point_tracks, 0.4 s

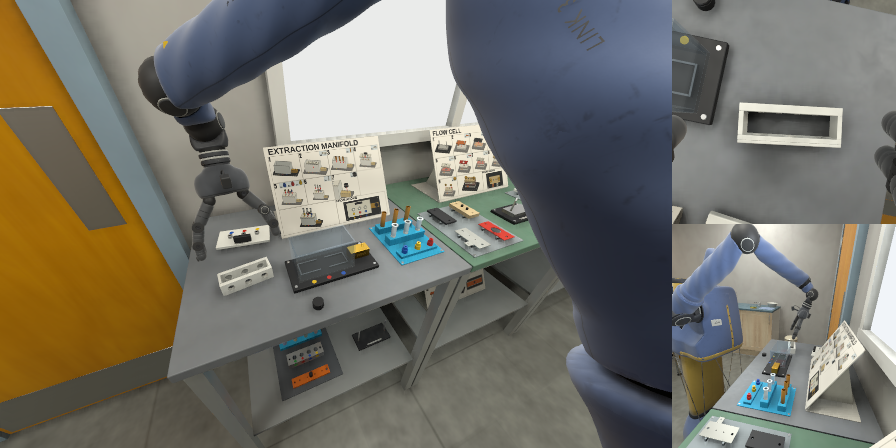R -235 36 554, 16 94 28, -86 28 -42, 152, tips 0 -88 176, 15 86 178, -15 87 178. Base. Head -1 34. Camera 1377, 0 -82 -57
0: (223.8, 189.2, 0.520)
1: (273.2, 227.7, 0.590)
2: (199.4, 249.2, 0.518)
3: (0.000, -0.088, 0.176)
4: (0.015, 0.086, 0.178)
5: (-0.015, 0.087, 0.178)
base: (0.000, 0.000, 0.000)
head: (-0.023, 0.599)

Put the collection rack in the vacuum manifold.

0: (222.6, 196.8, 0.532)
1: (271.9, 233.7, 0.597)
2: (199.0, 256.2, 0.526)
4: (0.015, 0.087, 0.178)
head: (-0.022, 0.599)
